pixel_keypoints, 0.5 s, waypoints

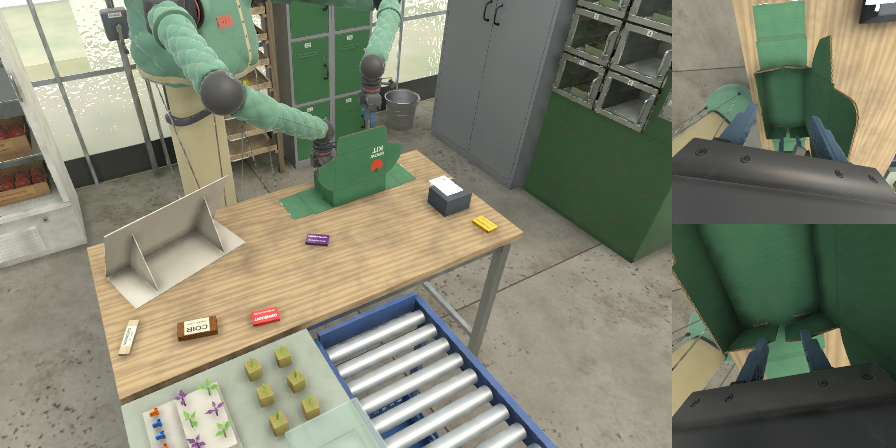R -48 -166 1870, 1 78 62, 47 55 -69, 45. L 126 -383 1827, 0 78 63, 20 62 -76, 72. Base. Camera 1135, 0 -78 -63

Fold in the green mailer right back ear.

R486398503482431505490446501 L544293453548348458535334451 B500500500
